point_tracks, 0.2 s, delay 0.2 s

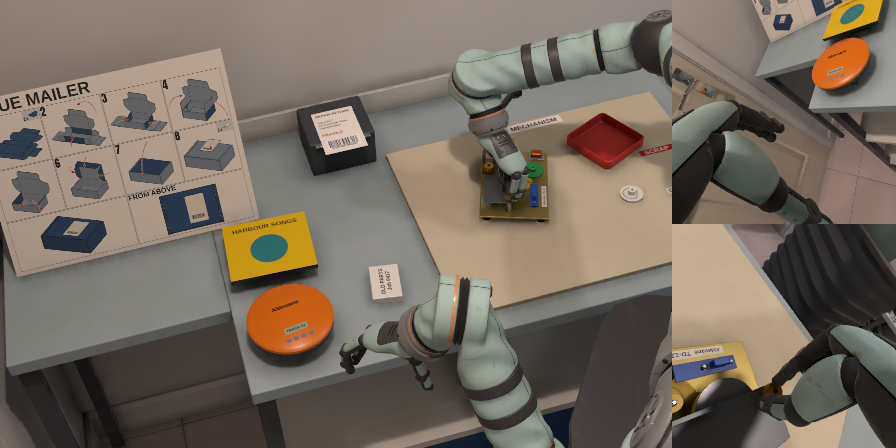R 286 -52 1636, 8 69 72, 42 63 -65, 5, tips 14 27 105, 13 51 105, 6 38 53. L 67 187 1251, 8 70 71, 91 23 -33, 81, tips 13 10 103, 18 -89 104, 3 -89 105. Base. Camera 1222, -8 -70 -71
0: (512.5, 136.4, 1.550)
1: (504.9, 186.9, 1.644)
2: (513.1, 196.1, 1.628)
3: (0.014, 0.027, 0.105)
4: (0.013, 0.051, 0.105)
5: (0.006, 0.038, 0.053)
10: (384.0, 310.9, 1.166)
11: (426.3, 382.8, 1.235)
12: (351.7, 360.4, 1.268)
13: (0.013, 0.010, 0.103)
14: (0.018, -0.089, 0.104)
15: (0.003, -0.089, 0.105)
base: (0.000, 0.000, 0.000)

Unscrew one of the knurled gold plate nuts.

0: (512.4, 136.2, 1.551)
1: (507.7, 185.1, 1.647)
2: (509.9, 197.6, 1.626)
3: (0.014, 0.023, 0.104)
4: (0.013, 0.054, 0.105)
10: (383.9, 311.1, 1.166)
11: (426.1, 382.8, 1.235)
12: (351.6, 360.4, 1.268)
